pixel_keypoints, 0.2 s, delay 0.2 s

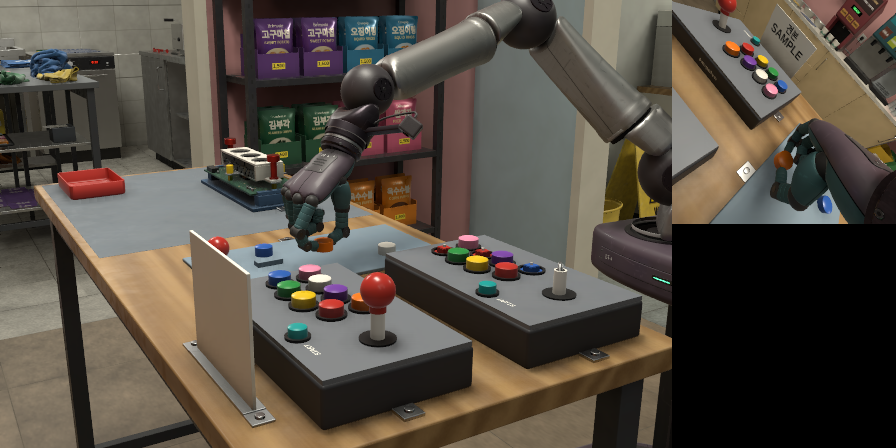R -19 36 1060, 1 96 28, -68 21 -70, 12, tips 17 28 106, 17 65 108, 6 43 69, -10 41 61, -21 40 56. Camera 363, -1 -96 -28

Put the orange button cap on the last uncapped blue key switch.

R560385449565516450554523450t500501499i500498500m500500500r499500500l500500501
